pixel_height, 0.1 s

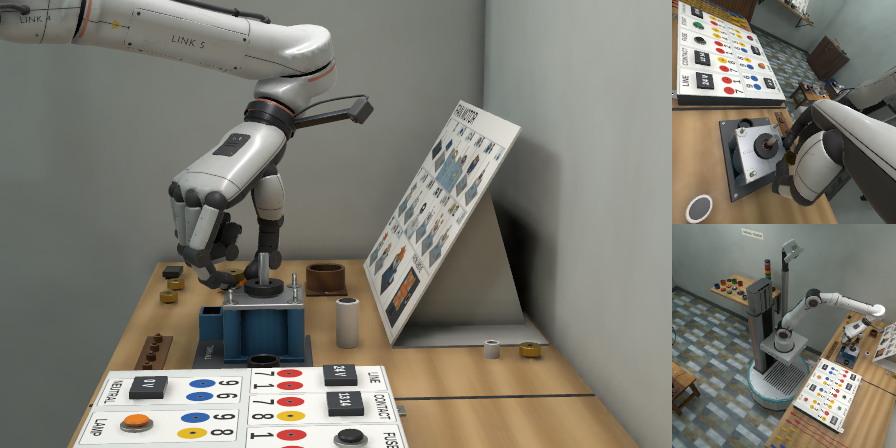R -116 309 1214, 1 100 0, -67 0 -74, 13, tips 21 40 156, 25 87 156, 9 61 103, -14 57 92, -30 55 83. Base. Camera 390, 0 19 98, 100 0 0

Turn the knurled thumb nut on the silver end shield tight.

R238284078500501501499t506503499i499501500m500501502r500500502l500501501 B501499499
